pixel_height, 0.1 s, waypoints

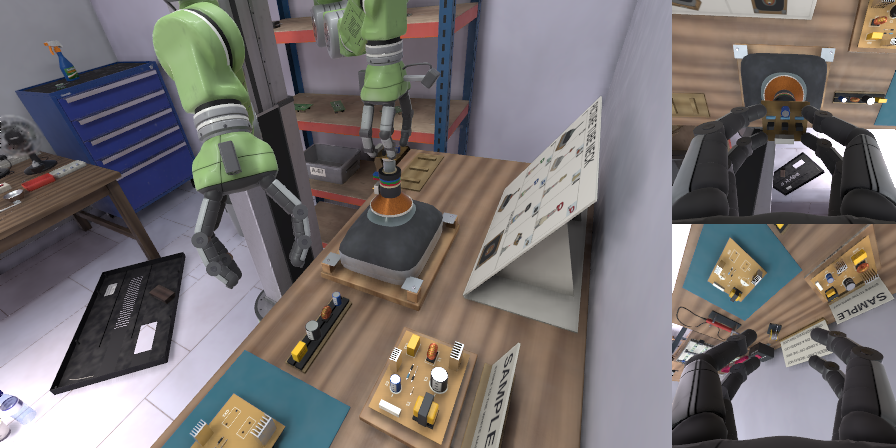R -120 266 300, 16 84 -51, 96 0 29, 60, tips 18 -38 147, 18 38 147, -18 38 147, -18 -38 147. L 64 285 621, 0 100 -1, -51 -1 -86, 38, tips 18 27 145, 18 -27 146, -18 -27 146, -18 29 146. Base. Camera 557, -8 59 80, 99 13 0

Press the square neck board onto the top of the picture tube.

R264264289500500500499t500500500i500500500m500500500r500500500 L388150260501501501485t500489497i500520494m500520494r500479494 B501500500
